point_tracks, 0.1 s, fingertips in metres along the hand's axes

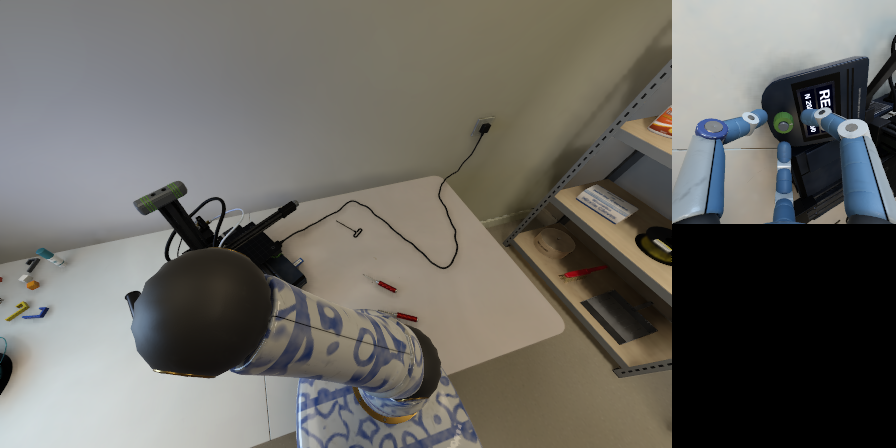R -293 316 679, -25 41 88, 1 -91 42, 44, tips 0 -30 147, 26 15 147, -26 15 147. Base. Camera 1529, 0 -63 -78
0: (221.5, 338.1, 0.573)
1: (226.1, 351.1, 0.665)
2: (230.5, 325.3, 0.692)
3 thumb: (0.000, -0.030, 0.147)
4 index: (0.026, 0.015, 0.147)
5 middle: (-0.026, 0.015, 0.147)
base: (0.000, 0.000, 0.000)

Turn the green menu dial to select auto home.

0: (221.7, 338.2, 0.576)
1: (226.2, 351.1, 0.668)
2: (230.6, 325.4, 0.695)
3 thumb: (0.000, -0.030, 0.146)
4 index: (0.027, 0.015, 0.147)
